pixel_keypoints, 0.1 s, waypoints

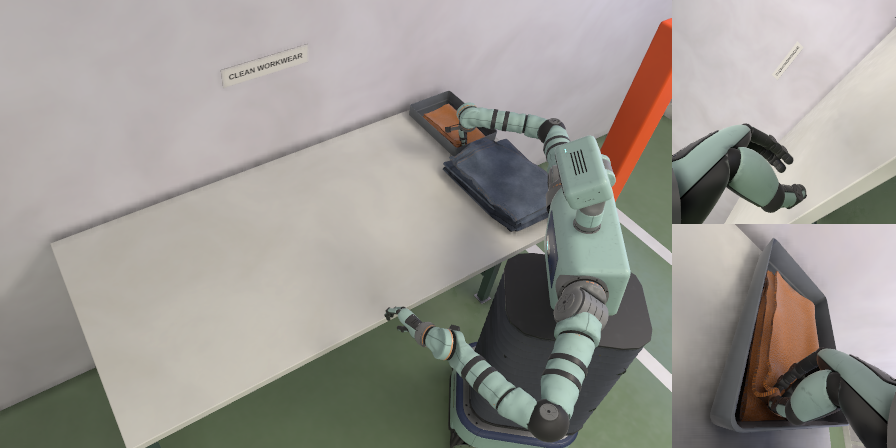R 494 -315 2326, 14 76 63, 7 -64 76, 0, tips 13 34 103, 18 48 105, 3 45 105. L 165 272 1664, -38 30 87, 60 80 -2, 26, tips 13 -20 104, 18 -59 106, 4 -59 105. Base. Camera 1554, 3 -66 -75

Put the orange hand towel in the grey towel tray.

R625335505626380499625377500t499496500i499502499m501505501 L579634499562652500554636500t500500500i500500500m500500500 B500499500
